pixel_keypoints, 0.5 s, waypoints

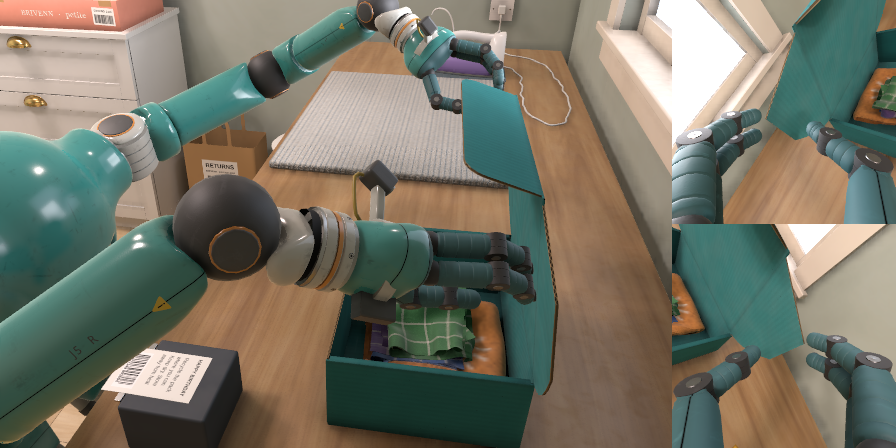R 131 55 500, 87 23 43, 48 -34 -81, 46, tips 0 -33 145, 12 31 147, -12 31 147. L 228 -203 920, 67 68 -29, -71 70 0, 45, tips 0 32 145, 12 -31 147, -12 -31 147. Base. Camera 1382, 0 -85 -53

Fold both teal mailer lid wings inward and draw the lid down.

R560587478642617502707602493t500500500i500500500m500500500 L588245501631331500657289500t500499500i500500500m500500500 B500500500
